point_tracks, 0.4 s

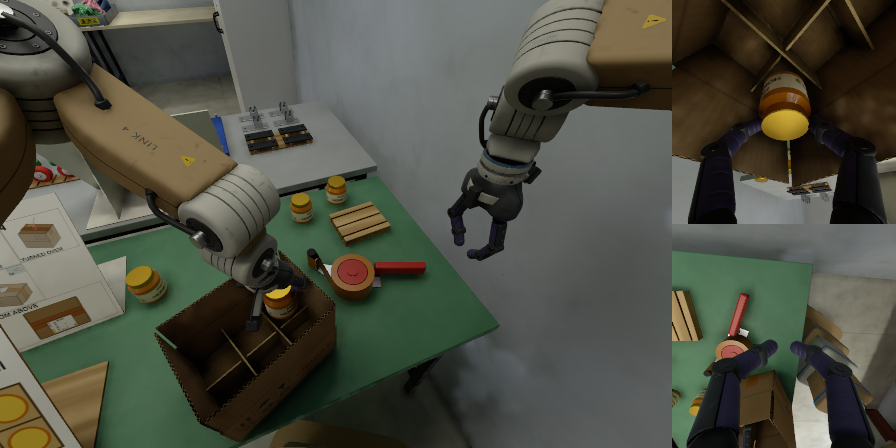R 227 37 479, 3 72 70, 39 63 -67, 14, tips 0 -16 146, 0 15 147. L -115 126 548, 0 40 92, -100 -2 1, 48, tips 0 34 146, 0 -31 146. Base. Camera 627, 0 -69 -72
0: (491.2, 188.5, 0.395)
1: (459.0, 237.5, 0.490)
2: (472.9, 251.0, 0.467)
3: (0.000, -0.016, 0.146)
4: (0.000, 0.015, 0.147)
10: (262.5, 272.0, 0.438)
11: (259.8, 286.2, 0.548)
12: (294.1, 286.8, 0.547)
13: (0.000, 0.034, 0.146)
14: (0.000, -0.031, 0.146)
base: (0.000, 0.000, 0.000)

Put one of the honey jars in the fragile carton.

0: (491.2, 188.6, 0.395)
1: (459.0, 237.7, 0.490)
2: (473.0, 251.1, 0.468)
10: (267.7, 289.5, 0.477)
11: (267.8, 299.4, 0.587)
12: (292.8, 299.9, 0.586)
13: (0.000, 0.015, 0.141)
14: (0.000, -0.003, 0.137)
